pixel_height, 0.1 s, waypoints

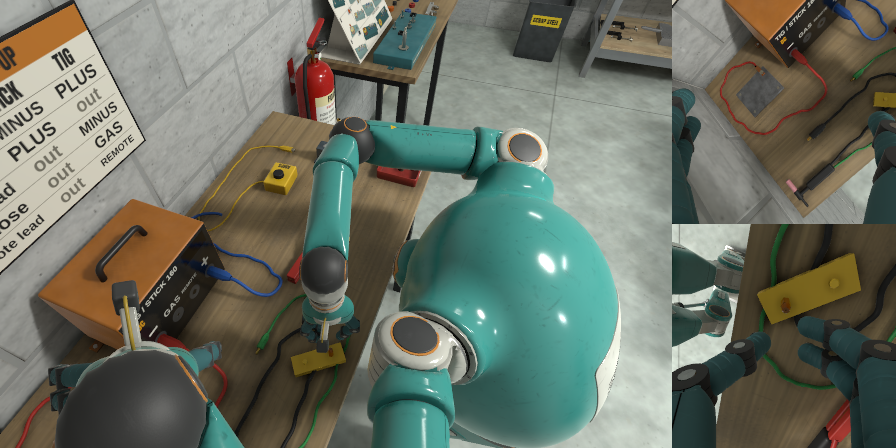R -36 744 324, 0 100 0, -100 0 5, 20, tips 0 -19 146, 12 19 147, -12 18 147. L -221 417 149, -45 80 41, 88 31 36, 126, tips 0 75 145, 12 -74 147, -12 -74 147. Base. Camera 840, -3 78 63, 100 3 0

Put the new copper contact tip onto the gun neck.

R330341070500512500500t500500500i500501500m500500500 L141366423500500500500 B500501500
